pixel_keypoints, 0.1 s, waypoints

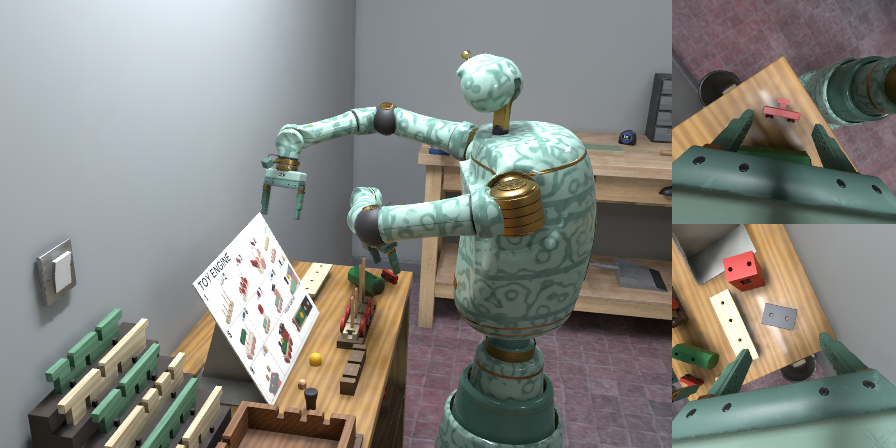R -158 -32 1990, -14 99 4, -91 -14 40, 94. L 140 112 1951, 29 82 50, 53 30 -80, 82. Base. Camera 843, 1 -94 -35

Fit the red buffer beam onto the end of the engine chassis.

R450420500 L538508501560570501539550501 B500500500
